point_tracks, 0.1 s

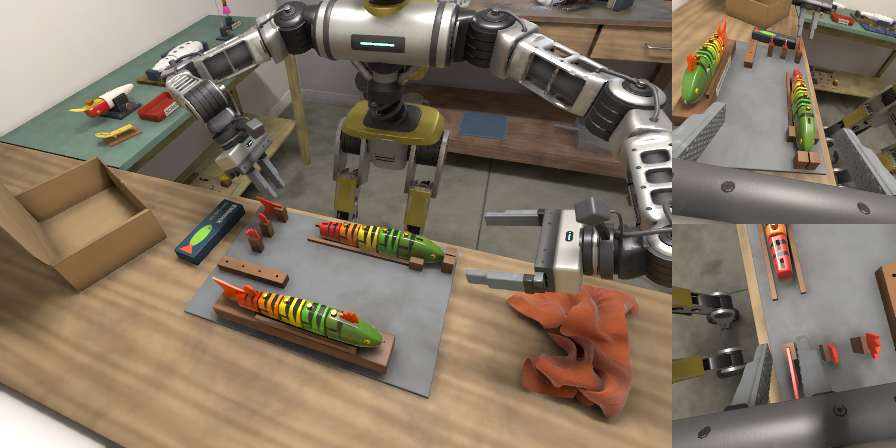R -129 -75 763, 52 71 48, -36 69 -63, 26. L 221 33 540, -79 -1 61, 46 -67 59, 110. Base. Camera 595, -7 -69 -72
0: (236.3, 140.4, 0.705)
1: (278.4, 180.5, 0.777)
2: (268.1, 194.3, 0.749)
10: (582.1, 249.3, 0.466)
11: (493.3, 216.2, 0.578)
12: (474.0, 278.4, 0.502)
base: (0.000, 0.000, 0.000)

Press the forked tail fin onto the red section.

0: (236.2, 141.5, 0.707)
1: (278.2, 181.4, 0.779)
2: (267.9, 195.2, 0.751)
10: (582.2, 249.5, 0.466)
11: (493.4, 216.4, 0.578)
12: (474.1, 278.6, 0.502)
